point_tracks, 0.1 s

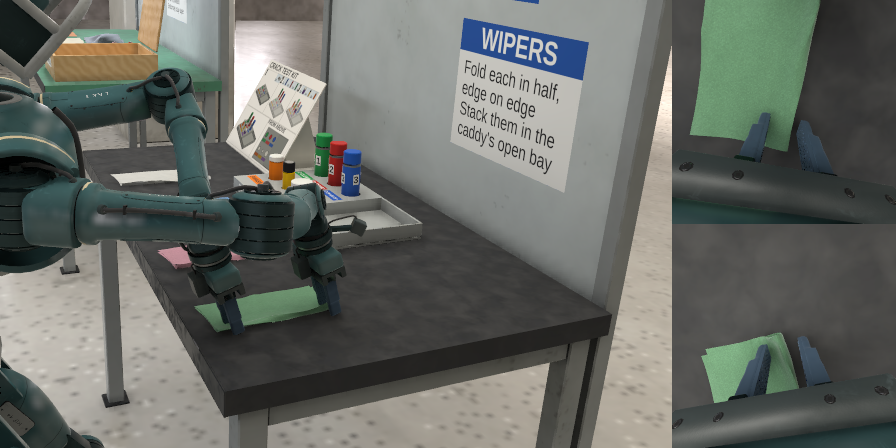R -13 143 1411, 19 86 47, 48 33 -81, 34. L -177 166 1324, 19 86 47, 48 33 -81, 34. Base. Camera 1500, 5 -94 -35
0: (314.1, 245.8, 1.355)
1: (320.7, 295.7, 1.433)
2: (334.9, 308.0, 1.389)
10: (212.4, 261.2, 1.268)
11: (237.2, 327.0, 1.302)
12: (225.4, 313.3, 1.346)
base: (0.000, 0.000, 0.000)

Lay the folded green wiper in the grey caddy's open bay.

0: (313.5, 245.7, 1.358)
1: (320.6, 295.9, 1.434)
2: (333.7, 307.3, 1.394)
10: (212.0, 260.5, 1.270)
11: (236.3, 325.7, 1.306)
12: (225.4, 313.1, 1.347)
